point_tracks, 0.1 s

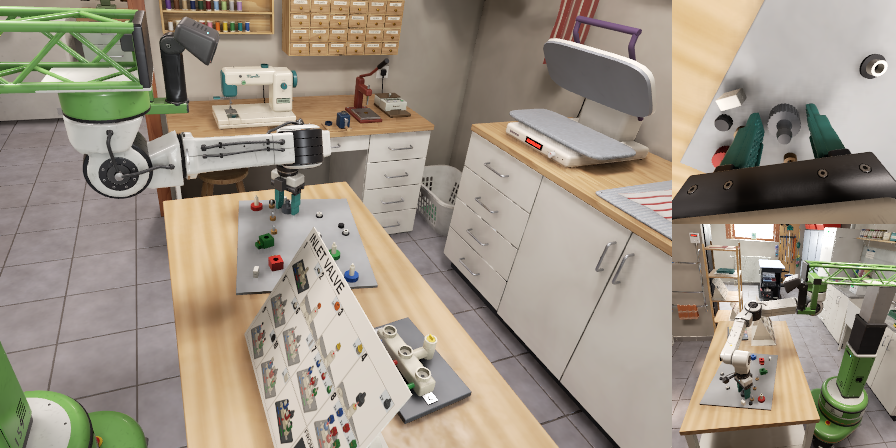R -154 -54 1465, -6 84 53, 83 34 -44, 52. Base. Camera 769, 7 -84 -53
0: (286.8, 172.1, 1.401)
1: (277.7, 202.5, 1.481)
2: (295.4, 209.9, 1.449)
base: (0.000, 0.000, 0.000)

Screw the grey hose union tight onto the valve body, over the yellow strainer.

0: (286.7, 172.0, 1.401)
1: (282.5, 204.4, 1.472)
2: (290.4, 207.7, 1.457)
